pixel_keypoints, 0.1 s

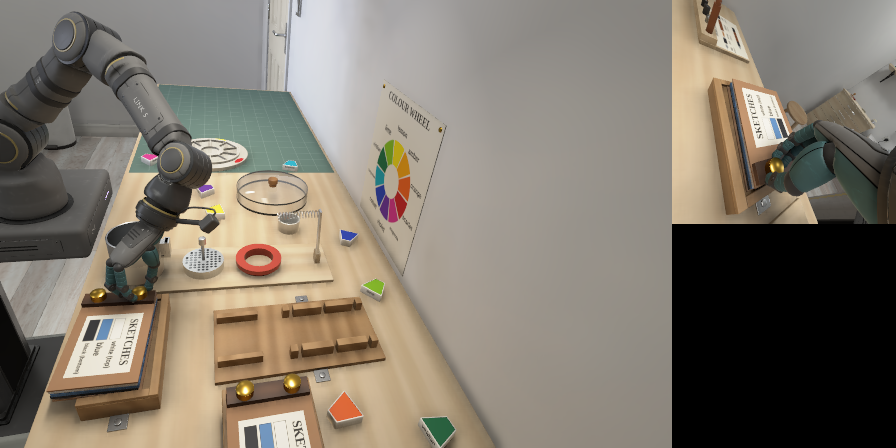R -321 106 638, -13 83 54, -66 33 -67, 16, tips 13 24 105, 21 52 106, 5 52 105. Base. Camera 1350, 13 -83 -54

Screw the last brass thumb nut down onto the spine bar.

R291504499310592491297599508t502523492i498489495m499492496 B500500500
